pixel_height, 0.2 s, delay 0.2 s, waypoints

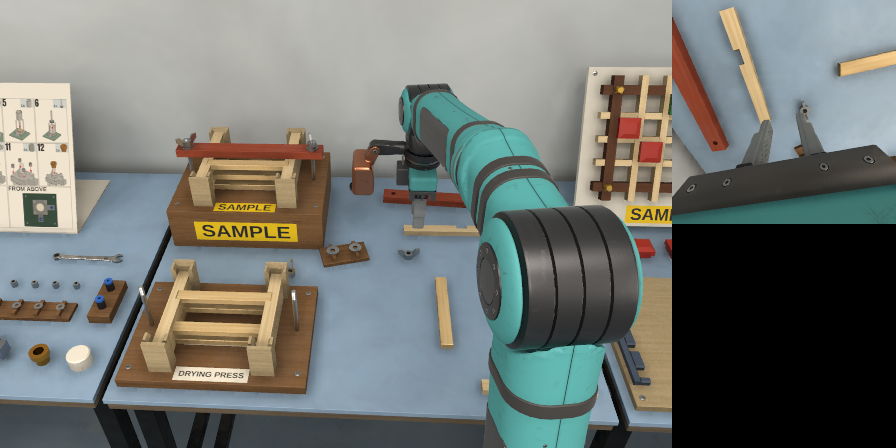R 140 726 927, -1 100 0, -5 0 -100, 34. Camera 802, -1 63 78, 100 2 0

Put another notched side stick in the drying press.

R444210059500501499500
